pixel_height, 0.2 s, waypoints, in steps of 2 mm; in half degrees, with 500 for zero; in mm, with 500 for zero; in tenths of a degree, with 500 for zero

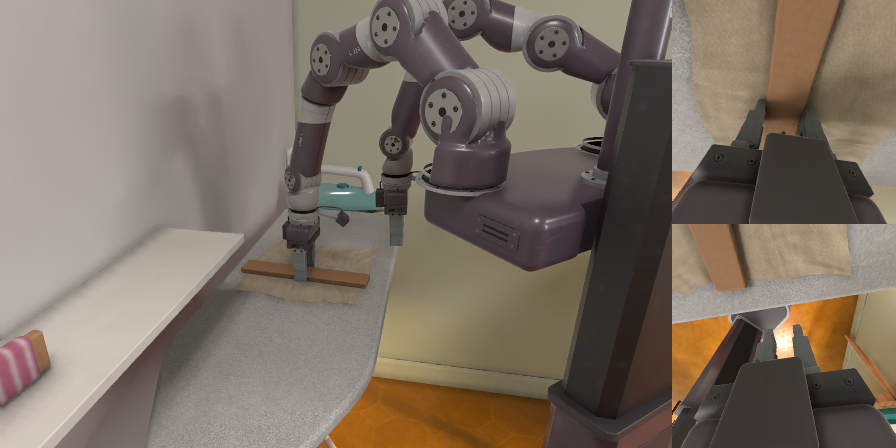R 142 441 1012, 5 100 0, 17 0 99, 26. L -71 514 988, 0 100 0, 25 0 97, 49. Base. Camera 1410, 0 37 93, 100 0 0

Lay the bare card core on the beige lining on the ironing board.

R396236484 L304269449500500500515 B500500500
